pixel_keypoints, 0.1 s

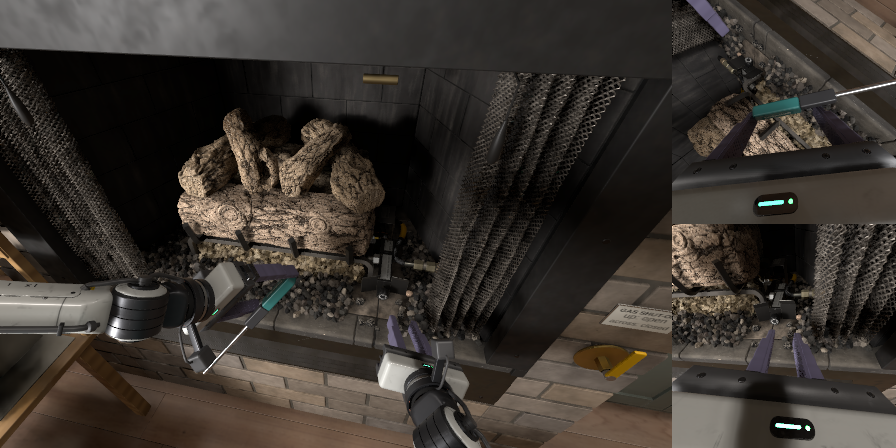R 134 206 619, 1 -22 98, 96 27 5, 34. L -127 129 611, 47 9 88, -69 66 31, 104. Base. Head 6 40. Camera 1169, 0 -77 -64

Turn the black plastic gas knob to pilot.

R565674570541618556565629557 L389606500418621499455568502 B500500500
